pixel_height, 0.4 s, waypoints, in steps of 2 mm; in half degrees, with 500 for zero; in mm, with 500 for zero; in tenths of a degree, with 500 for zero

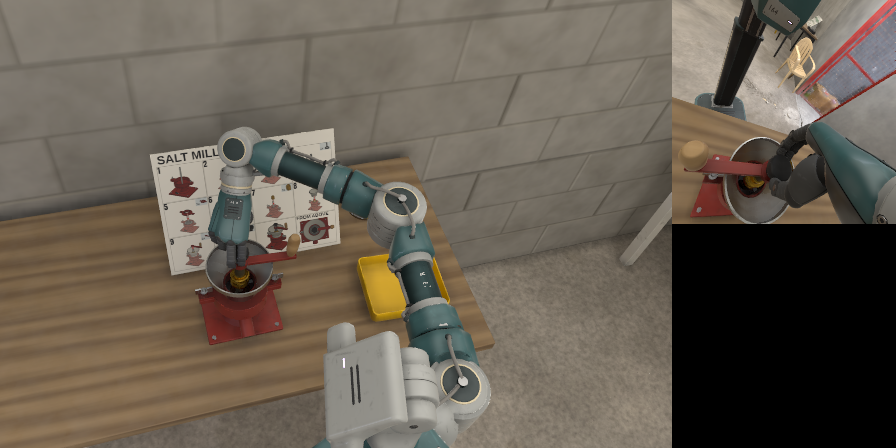R -83 1143 769, -1 100 1, -8 1 -100, 32, tips 16 23 124, 24 70 125, 7 70 126, -10 43 56, -22 42 51. Base. Camera 2153, 8 80 60, 100 -10 0

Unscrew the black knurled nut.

R238250505500530499506t500497500i500503500m500503500r500499500l501500500 B500500500
